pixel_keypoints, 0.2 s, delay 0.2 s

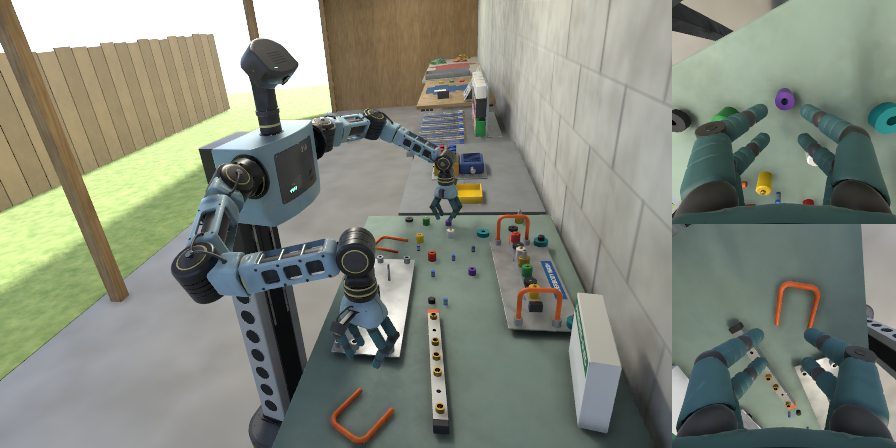R 62 245 815, 12 90 43, -82 -15 56, 41, tips 19 -28 131, 19 29 131, -19 28 131, -19 -28 131. L 426 -33 1630, 12 90 43, 79 18 -59, 33, tips 19 24 131, 19 -25 131, -19 -24 131, -19 24 131. Base. Camera 1607, -12 -90 -43

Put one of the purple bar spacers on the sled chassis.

R525611500546696498517679502t500500500i500499500m500500500r500500500 L608454508614498510604494505t500495500i500504500m500504500r500496500 B500500500
